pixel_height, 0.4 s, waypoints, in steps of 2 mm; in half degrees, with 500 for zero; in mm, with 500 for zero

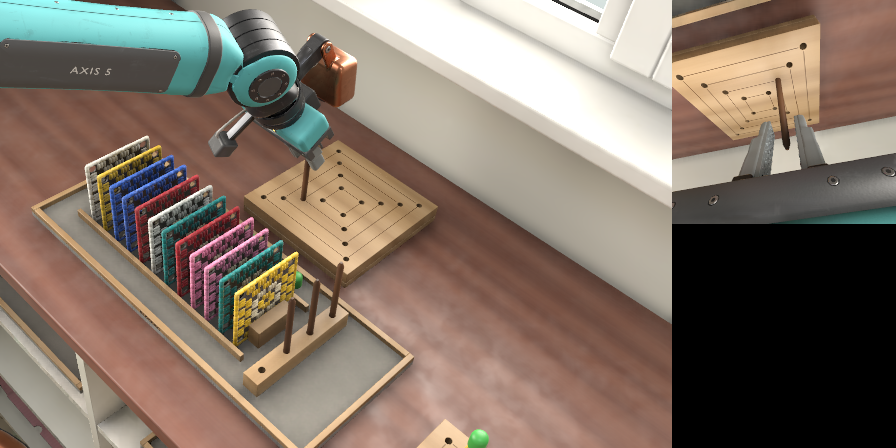R 36 678 823, 33 87 36, -74 0 68, 24. Camera 1593, 8 70 71, 99 -11 0

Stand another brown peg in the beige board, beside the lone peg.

R308128480
